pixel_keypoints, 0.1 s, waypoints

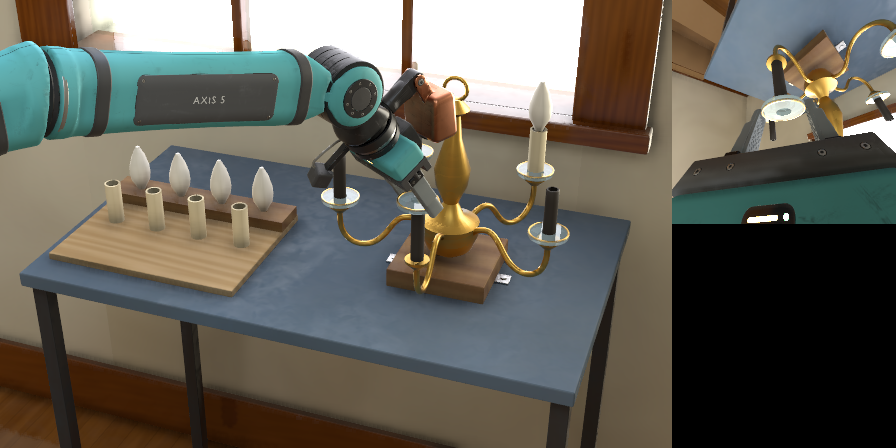R 108 -36 1483, 47 57 68, -56 -40 72, 56. Base. Camera 912, -1 -87 -49

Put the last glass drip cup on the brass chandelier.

R540380501596479503563448500 B500500500
